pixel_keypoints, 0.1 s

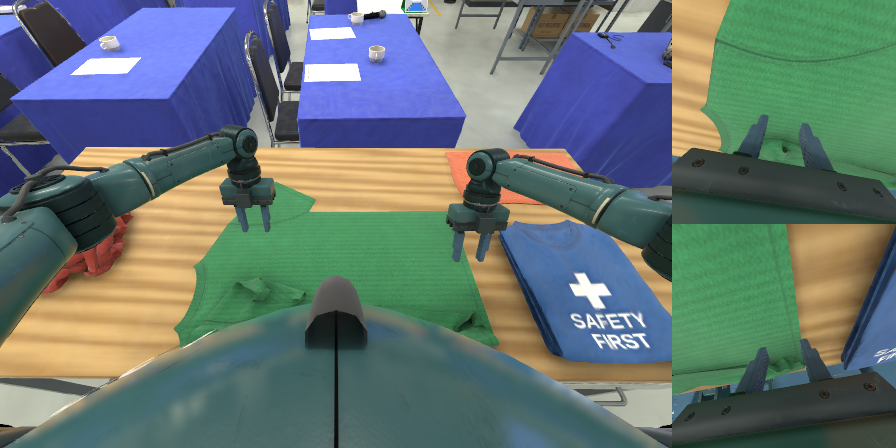R 305 73 623, 1 91 41, 100 -1 0, 44. L -197 6 666, 1 83 56, 100 0 -2, 44. Base. Head 0 52. Camera 1405, 0 -62 -79

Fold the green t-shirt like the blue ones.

R641457500615527515642526515 L408422493433485513407485513 B500500500 E500500
